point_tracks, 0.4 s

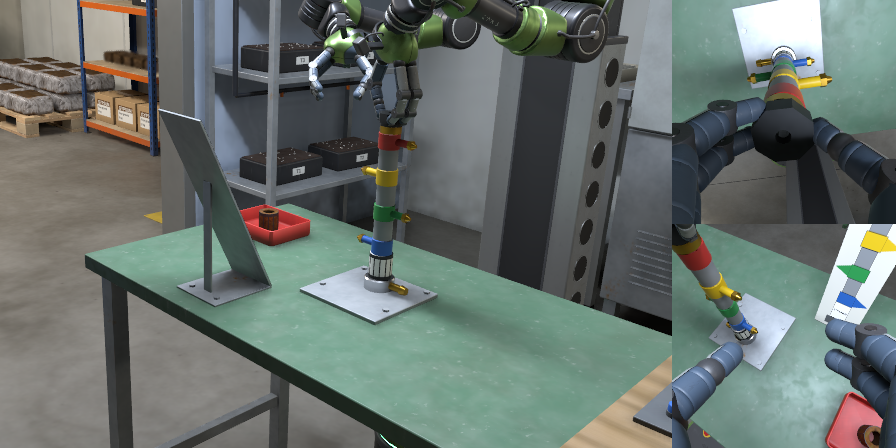R 5 -254 1477, -14 85 -51, -99 -9 12, 57, tips 0 -38 146, 12 37 146, -12 36 146. L 91 -186 1304, -5 95 32, -53 -30 80, 30, tips 0 25 144, 12 -20 146, -12 -23 146. Base. Camera 563, 5 -95 -32
0: (346.1, 44.5, 1.538)
1: (357.6, 91.6, 1.472)
2: (317.7, 88.6, 1.481)
3: (0.000, -0.038, 0.146)
4: (0.012, 0.037, 0.146)
5: (-0.012, 0.036, 0.146)
10: (394.6, 40.2, 1.266)
11: (380.6, 110.2, 1.323)
12: (397.8, 115.5, 1.284)
13: (0.000, 0.025, 0.144)
14: (0.012, -0.020, 0.146)
15: (-0.012, -0.023, 0.146)
base: (0.000, 0.000, 0.000)

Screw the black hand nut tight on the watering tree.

0: (346.0, 44.5, 1.538)
1: (357.6, 91.6, 1.472)
2: (317.5, 88.6, 1.481)
5: (-0.012, 0.037, 0.146)
10: (395.7, 37.6, 1.265)
11: (381.4, 107.5, 1.323)
12: (399.9, 112.9, 1.283)
13: (0.000, 0.027, 0.144)
14: (0.012, -0.022, 0.146)
15: (-0.012, -0.025, 0.146)
